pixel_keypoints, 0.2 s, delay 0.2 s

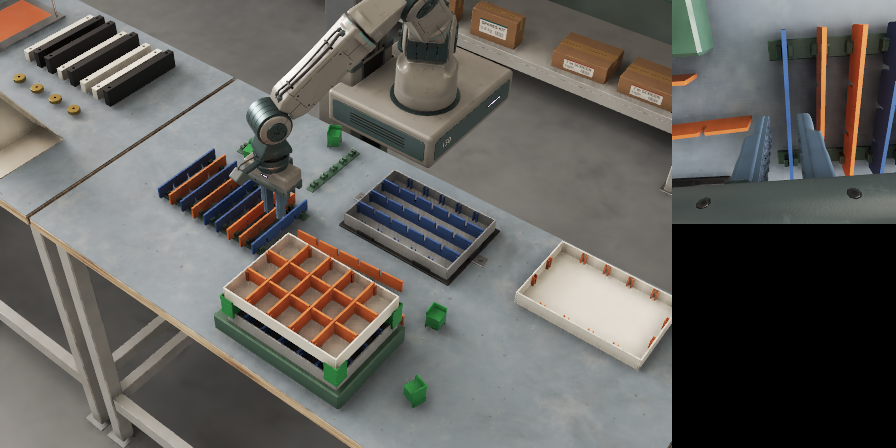R -123 -30 1842, 0 71 70, -80 -42 43, 20. Base. Camera 1345, 0 -72 -70

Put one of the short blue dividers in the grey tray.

R433419506443492506428480506 B500500500
